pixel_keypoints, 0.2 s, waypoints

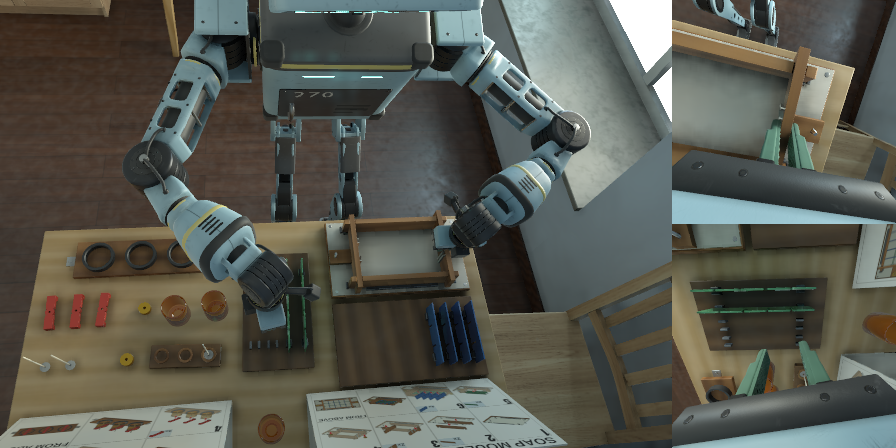R -140 185 991, -11 45 89, 28 87 -41, 42. L 269 56 1193, -12 27 96, 99 -4 13, 12. Base. Camera 1914, 11 -45 -88

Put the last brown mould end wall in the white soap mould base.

R430605500 L623515504609532503602533504 B500500500
